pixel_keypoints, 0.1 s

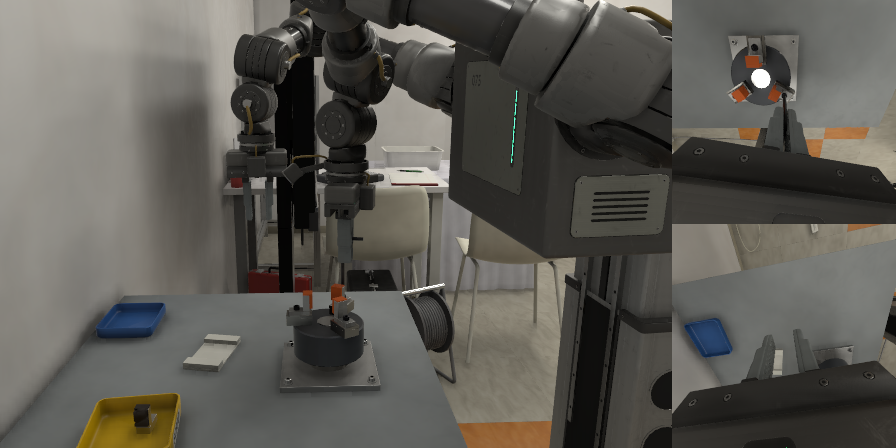R -148 -21 1114, 1 97 25, 99 -3 10, 26. L 15 48 935, 0 97 25, 19 -24 95, 4. Base. Camera 457, 0 -97 -25

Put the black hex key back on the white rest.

R420388499411482497435481497 L508403488509512488507516493 B500500500
